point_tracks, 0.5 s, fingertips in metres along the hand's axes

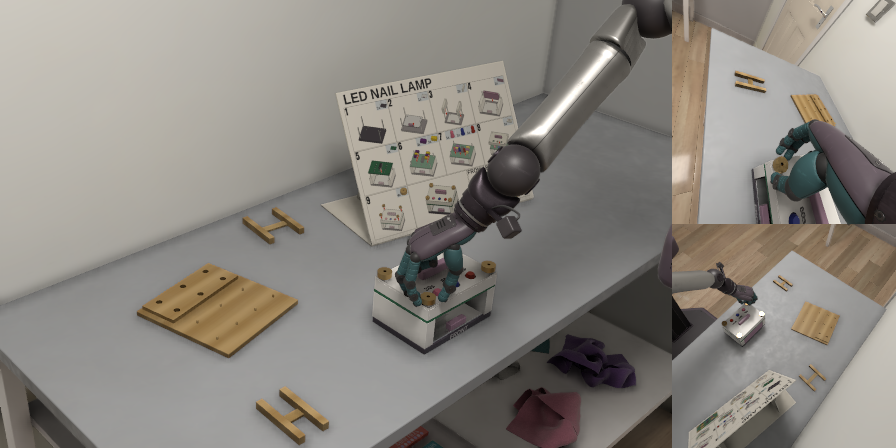R 147 111 1405, -2 87 50, -100 3 -8, 26, tips 15 26 124, 24 67 126, 6 67 125, -10 43 56, -22 42 51. Base. Camera 891, 3 -87 -49
0: (434.3, 227.5, 1.346)
1: (443.2, 293.3, 1.407)
2: (414.2, 294.3, 1.403)
3 thumb: (0.015, 0.026, 0.124)
4 index: (0.024, 0.067, 0.126)
5 middle: (0.006, 0.067, 0.125)
6 ring: (-0.010, 0.043, 0.056)
7 little: (-0.022, 0.042, 0.051)
base: (0.000, 0.000, 0.000)

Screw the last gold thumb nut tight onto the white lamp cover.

0: (433.7, 225.1, 1.346)
1: (433.8, 285.3, 1.422)
2: (419.0, 298.5, 1.388)
4 index: (0.024, 0.068, 0.126)
5 middle: (0.006, 0.068, 0.125)
6 ring: (-0.010, 0.040, 0.063)
7 little: (-0.021, 0.039, 0.056)
